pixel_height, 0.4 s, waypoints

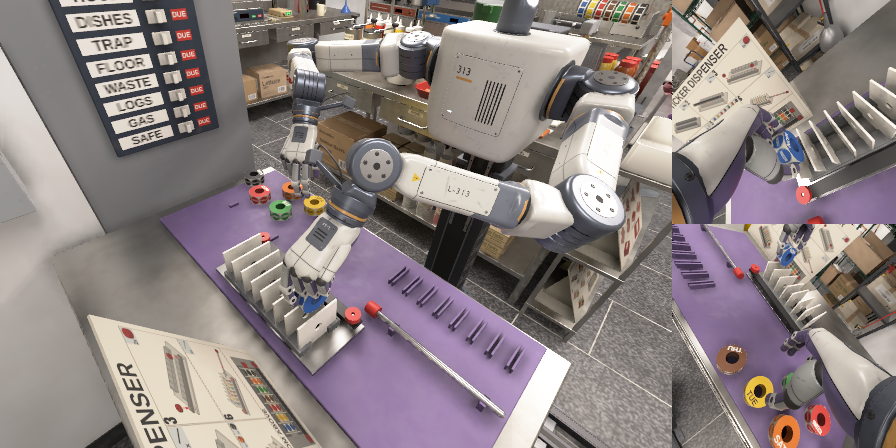R -47 450 683, 12 99 1, -29 4 -96, 73, tips 15 3 124, 24 90 125, 6 91 125, -10 40 66, -21 39 60. L -26 423 335, 1 100 1, 72 -1 70, 34, tips 15 -13 124, 15 -79 125, 6 -45 63, -10 -43 56, -22 -41 51. Base. Camera 568, 2 65 76, 100 -4 0

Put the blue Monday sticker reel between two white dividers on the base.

R313190075498480513501t499500500i500500500m500500500r500500500l500500500 L309287145500500500485t502487499i501514499m500501501r500500500l501501501 B500500500
